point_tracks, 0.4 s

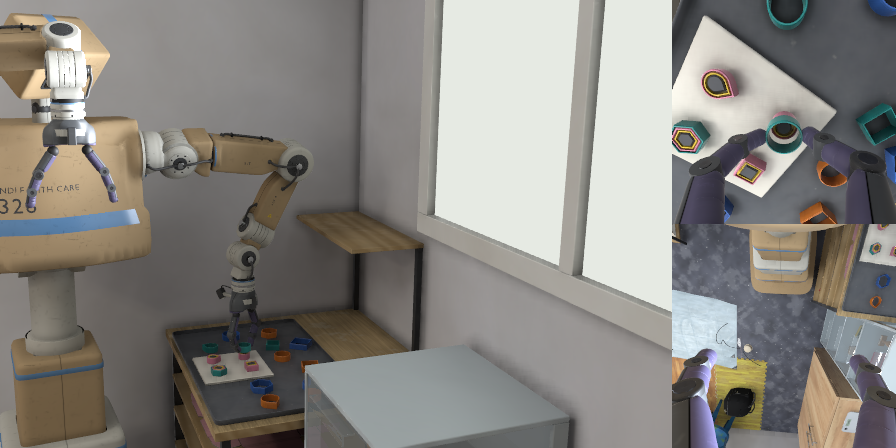R -491 -49 1449, -2 98 21, 90 -8 43, 126, tips 0 -74 146, 0 74 147. L -236 309 1995, -1 98 22, 53 -18 83, 32, tips 0 25 146, 0 -24 146. Base. Camera 781, 1 -98 -21
0: (68.1, 132.2, 1.423)
1: (30.0, 199.2, 1.418)
2: (111.9, 194.2, 1.480)
3: (0.000, -0.074, 0.146)
4: (0.000, 0.074, 0.147)
10: (242.5, 298.7, 1.969)
11: (249.3, 340.4, 2.016)
12: (236.8, 346.5, 1.974)
13: (0.000, 0.025, 0.146)
14: (0.000, -0.024, 0.146)
base: (0.000, 0.000, 0.000)

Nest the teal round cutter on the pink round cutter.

0: (68.2, 132.2, 1.424)
1: (30.1, 199.3, 1.418)
2: (112.0, 194.2, 1.480)
10: (242.6, 302.6, 1.971)
11: (247.7, 344.9, 2.012)
12: (238.7, 349.4, 1.982)
13: (0.000, 0.017, 0.144)
14: (0.000, -0.011, 0.142)
